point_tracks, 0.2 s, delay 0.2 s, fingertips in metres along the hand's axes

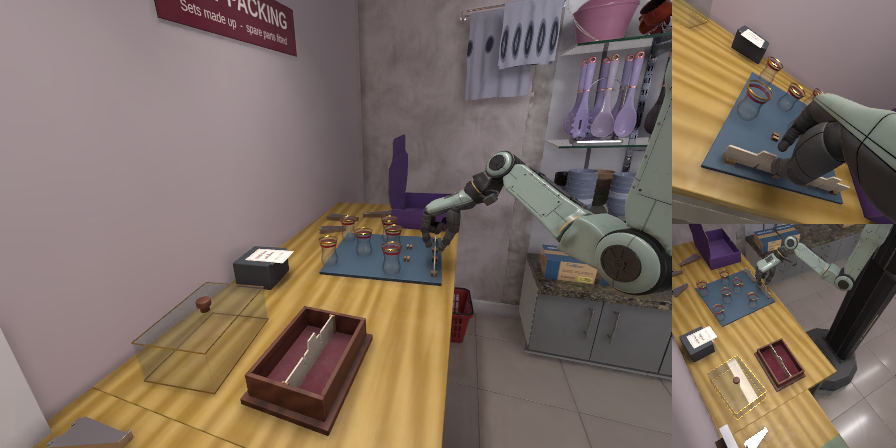R 281 54 890, -7 92 38, -86 -24 45, 5, tips 19 39 149, 21 73 150, 8 53 89, -13 48 79. Camera 441, -6 -94 -33
0: (442.8, 201.8, 0.845)
1: (438.9, 243.4, 0.884)
2: (430.2, 241.0, 0.895)
3 thumb: (0.019, 0.039, 0.149)
4 index: (0.021, 0.073, 0.150)
5 middle: (0.008, 0.053, 0.089)
6 ring: (-0.013, 0.048, 0.079)

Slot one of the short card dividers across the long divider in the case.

0: (442.7, 210.5, 0.852)
1: (438.0, 251.0, 0.893)
2: (430.9, 249.0, 0.902)
3 thumb: (0.019, 0.047, 0.149)
4 index: (0.022, 0.065, 0.151)
6 ring: (-0.013, 0.049, 0.079)
